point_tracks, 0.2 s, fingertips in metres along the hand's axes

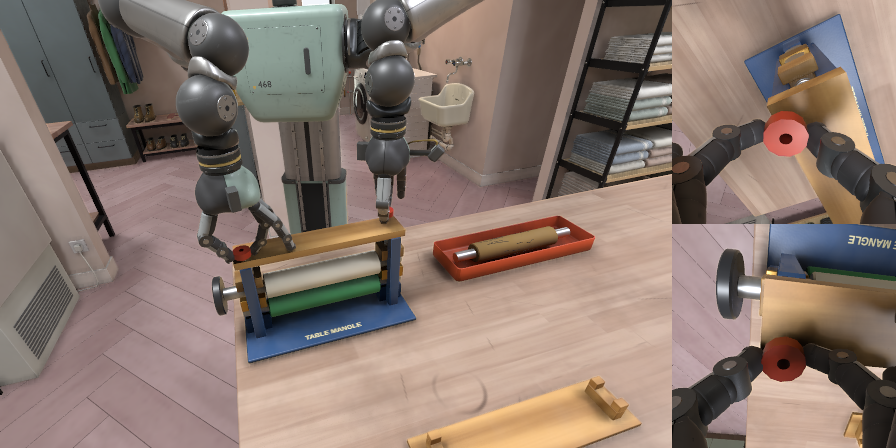R -158 43 585, 5 85 52, 89 -27 36, 22, tips 0 -21 144, 23 78 145, 0 19 146, -23 78 145. L 96 -28 678, 4 85 52, -24 51 -82, 22, tips 0 21 145, 23 -79 145, 0 -18 146, -23 -80 145. Base. Camera 544, -5 -85 -52
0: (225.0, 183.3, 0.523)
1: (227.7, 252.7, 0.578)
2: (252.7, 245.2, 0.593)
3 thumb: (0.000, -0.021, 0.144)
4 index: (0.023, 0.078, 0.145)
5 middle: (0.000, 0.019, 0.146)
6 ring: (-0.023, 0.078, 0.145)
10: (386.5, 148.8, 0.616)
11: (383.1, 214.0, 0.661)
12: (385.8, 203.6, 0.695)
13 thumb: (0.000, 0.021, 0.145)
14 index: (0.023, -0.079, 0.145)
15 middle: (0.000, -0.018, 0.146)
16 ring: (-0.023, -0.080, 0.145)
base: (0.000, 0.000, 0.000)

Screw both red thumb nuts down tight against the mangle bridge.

0: (225.2, 183.1, 0.522)
1: (232.7, 249.0, 0.585)
2: (248.8, 248.5, 0.584)
3 thumb: (0.000, -0.005, 0.138)
5 middle: (0.000, -0.005, 0.136)
6 ring: (-0.023, 0.077, 0.145)
10: (387.9, 148.6, 0.616)
11: (381.8, 211.1, 0.670)
12: (389.7, 205.6, 0.687)
13 thumb: (0.000, 0.006, 0.139)
15 middle: (0.000, 0.006, 0.136)
16 ring: (-0.023, -0.079, 0.145)
